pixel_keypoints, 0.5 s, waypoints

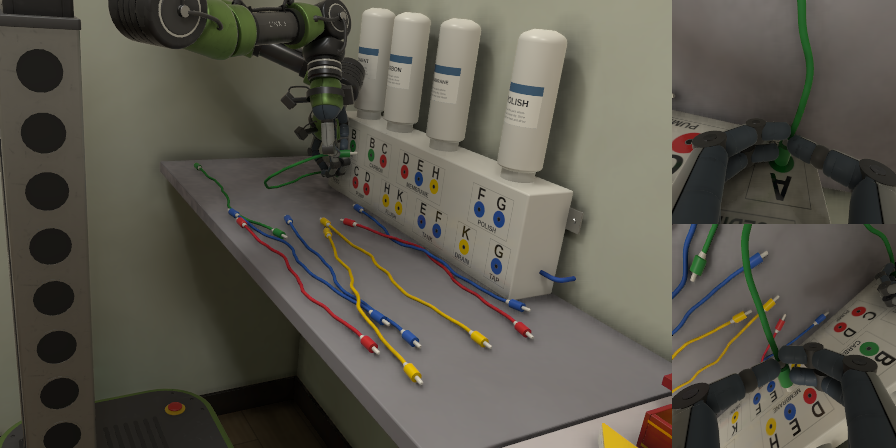R 3 -128 1217, 16 82 55, 15 -57 81, 2, tips 0 -12 128, 12 4 131, -12 12 131. L -18 -111 1492, 2 92 40, -60 -31 74, 1, tips 0 12 127, 12 -3 131, -12 -11 131. Base. Camera 436, 9 -94 -34

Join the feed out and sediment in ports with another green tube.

R489306506499399508500392505t500504498i500494496m500494497 L484336496479410501492418488t500511503i500481500m500490500 B499500500
